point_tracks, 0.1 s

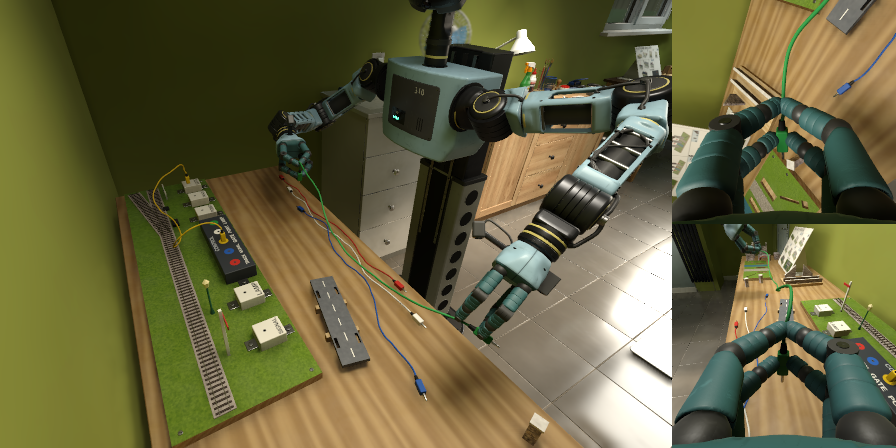R -99 -149 959, 30 70 -64, -94 13 -30, 0, tips 19 -2 131, 19 7 132, -19 9 130, -19 -12 130. L 204 143 530, -63 78 7, 32 17 93, 0, tips 19 2 131, 19 -7 132, -19 -12 130, -19 9 130. Base. Camera 605, 3 -84 -55
0: (288.1, 142.3, 1.036)
1: (301.5, 166.9, 0.962)
2: (294.2, 167.5, 0.956)
3: (0.019, -0.002, 0.131)
4: (0.019, 0.007, 0.132)
5: (-0.019, 0.009, 0.130)
6: (-0.019, -0.012, 0.130)
10: (526.9, 257.3, 0.521)
11: (472.7, 319.3, 0.539)
12: (473.3, 320.4, 0.520)
13: (0.019, 0.002, 0.131)
14: (0.019, -0.007, 0.132)
15: (-0.019, -0.012, 0.130)
16: (-0.019, 0.009, 0.130)
base: (0.000, 0.000, 0.000)

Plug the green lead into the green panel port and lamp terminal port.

0: (287.5, 148.6, 1.054)
1: (291.9, 163.9, 0.954)
2: (284.4, 164.8, 0.953)
3: (0.019, 0.028, 0.108)
4: (0.019, -0.037, 0.092)
5: (-0.019, -0.031, 0.096)
6: (-0.019, 0.029, 0.098)
10: (513.9, 256.0, 0.529)
11: (455.0, 312.7, 0.535)
12: (458.4, 314.3, 0.516)
13: (0.019, -0.029, 0.108)
14: (0.019, 0.037, 0.092)
15: (-0.019, 0.030, 0.097)
16: (-0.019, -0.032, 0.096)
